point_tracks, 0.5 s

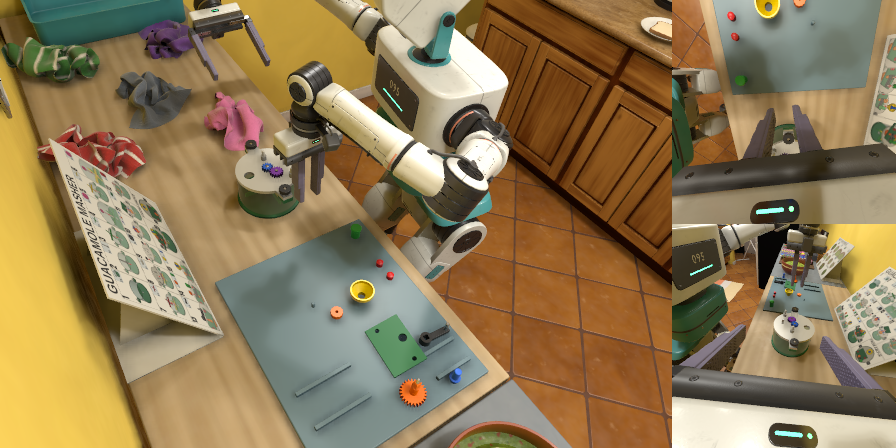R -235 -388 1188, 47 87 -16, -84 38 -39, 128. L -60 -69 1012, -6 65 75, -79 43 -43, 30. Base. Camera 893, 6 -66 -75
0: (219.0, 26.5, 1.207)
1: (266.6, 58.4, 1.217)
2: (211.5, 73.4, 1.159)
10: (307.5, 146.1, 0.921)
11: (296.6, 195.0, 1.001)
12: (316.1, 185.6, 1.023)
base: (0.000, 0.000, 0.000)

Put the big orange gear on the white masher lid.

0: (219.1, 26.4, 1.206)
1: (266.7, 58.3, 1.216)
2: (211.6, 73.3, 1.158)
10: (344.0, 200.8, 0.862)
11: (329.4, 247.9, 0.942)
12: (349.9, 237.2, 0.963)
